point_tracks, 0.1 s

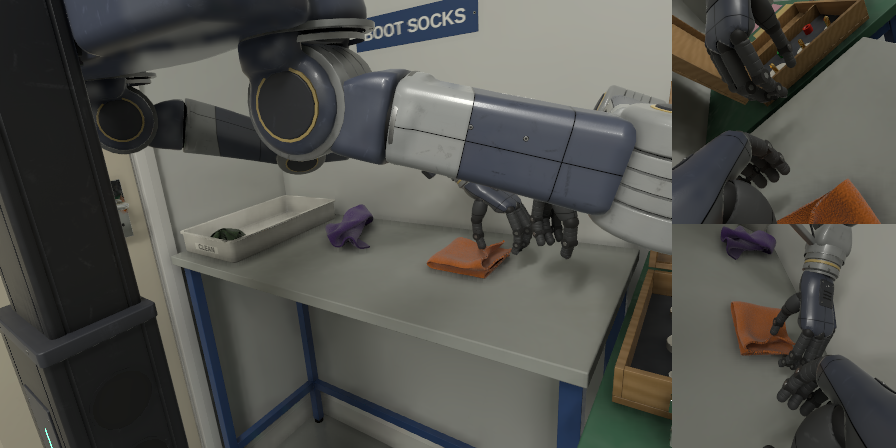R 359 32 727, 11 95 29, -11 -28 95, 45, tips 15 17 124, 21 77 125, 4 77 125, -13 77 122, -28 79 109. L 323 41 877, 15 95 26, -72 -8 69, 54, tips 15 -12 124, 21 -81 126, 4 -81 125, -13 -82 122, -27 -84 109. Base. Camera 384, -11 -95 -29
0: (556.4, 170.7, 0.692)
1: (565.6, 249.4, 0.696)
2: (542.4, 236.6, 0.758)
3: (0.015, 0.017, 0.124)
4: (0.021, 0.077, 0.125)
5: (0.004, 0.077, 0.125)
6: (-0.013, 0.077, 0.122)
7: (-0.028, 0.079, 0.109)
10: (494.7, 184.6, 0.846)
11: (480.2, 241.8, 0.903)
12: (516.7, 245.9, 0.852)
13: (0.015, -0.012, 0.124)
14: (0.021, -0.081, 0.126)
15: (0.004, -0.081, 0.125)
16: (-0.013, -0.082, 0.122)
17: (-0.027, -0.084, 0.109)
base: (0.000, 0.000, 0.000)

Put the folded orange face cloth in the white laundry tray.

0: (556.2, 170.7, 0.692)
1: (565.5, 249.3, 0.696)
2: (542.3, 236.5, 0.758)
4: (0.021, 0.076, 0.126)
5: (0.004, 0.076, 0.125)
6: (-0.013, 0.076, 0.121)
10: (489.1, 170.2, 0.846)
11: (477.2, 229.3, 0.899)
12: (513.7, 231.1, 0.847)
14: (0.020, -0.081, 0.126)
15: (0.004, -0.082, 0.125)
